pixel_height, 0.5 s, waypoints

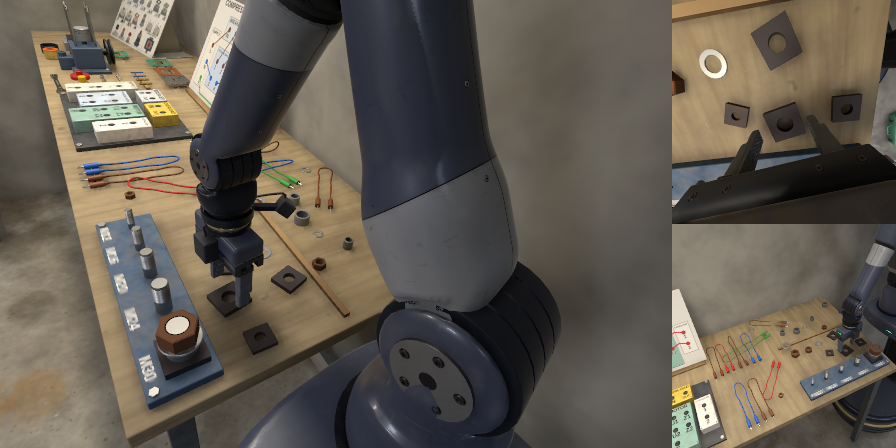R -106 445 410, -1 100 0, 69 1 -73, 66. Base. Camera 483, 9 59 80, 99 -15 0

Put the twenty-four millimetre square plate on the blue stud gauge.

R229286030500493500500 B500500500
